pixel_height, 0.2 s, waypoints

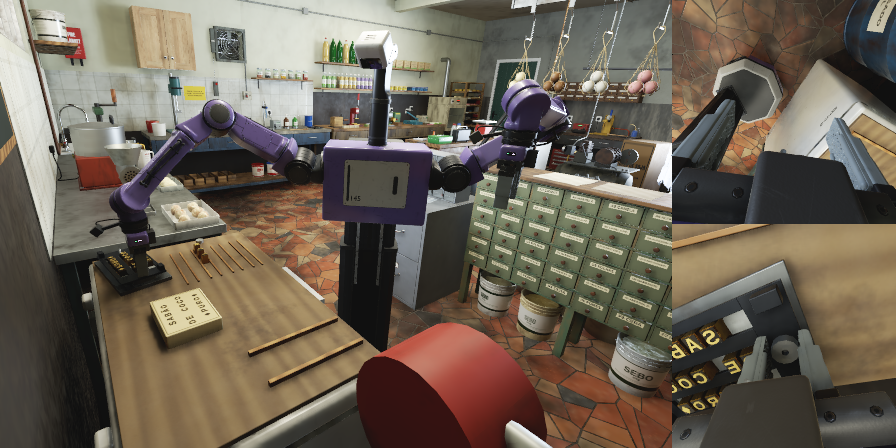R -539 500 903, -1 100 1, 57 1 -82, 29. L 400 224 791, 0 100 -1, -57 -1 -82, 94. Base. Camera 562, 1 36 93, 100 -3 0

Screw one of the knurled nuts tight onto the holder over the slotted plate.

R141268063500501500471 L504197338500501500500 B500500500
